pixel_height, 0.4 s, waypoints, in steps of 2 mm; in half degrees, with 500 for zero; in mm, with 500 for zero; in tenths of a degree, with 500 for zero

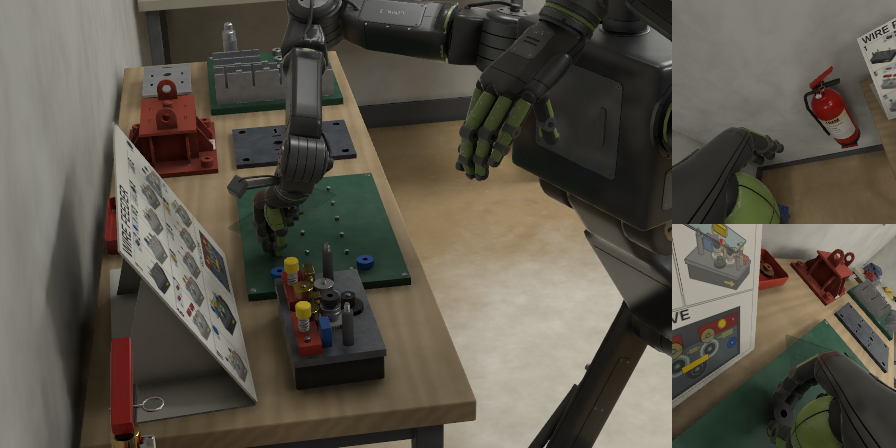R -135 869 1548, 1 100 0, -46 1 89, 15, tips 15 32 123, 24 61 125, 6 64 125, -10 40 62, -21 40 56. L 168 487 1067, 0 100 0, 85 0 53, 96, tips 15 12 123, 21 -106 124, 4 -106 125, -13 -107 122, -28 -104 102. Base. Camera 1766, -2 47 88, 100 4 0

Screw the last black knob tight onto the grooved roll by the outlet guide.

R275216480501460500487t501508498i499495499m500494498r500501496l500500497 L509147639500500500500 B500500500
